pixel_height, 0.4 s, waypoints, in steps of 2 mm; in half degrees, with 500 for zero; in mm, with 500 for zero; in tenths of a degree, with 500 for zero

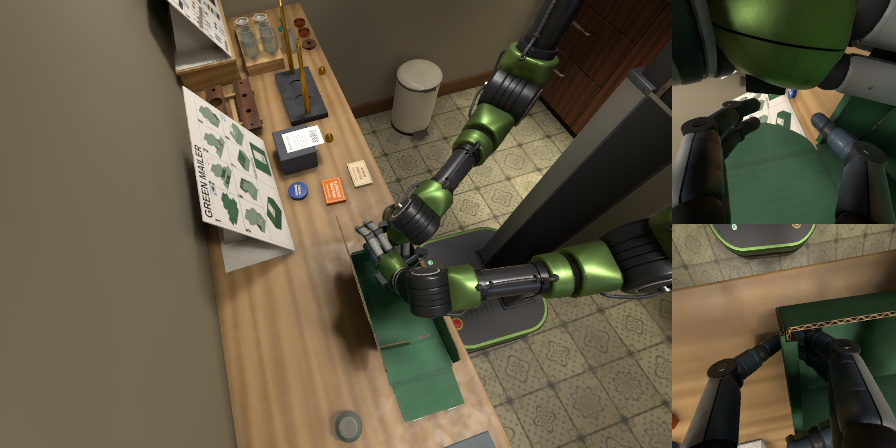R 121 812 359, 3 99 -12, 24 -12 -96, 4, tips 0 -10 144, 12 11 146, -12 11 145. L 43 716 347, -48 27 83, 14 96 -23, 56, tips 0 39 146, 12 -34 147, -12 -34 147. Base. Camera 1619, -3 88 47, 100 4 0

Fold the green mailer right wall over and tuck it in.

R392248403500500500496t500510496i500488495m500490496 L366238456501501501522t500522499i500500500m500500500 B500500500
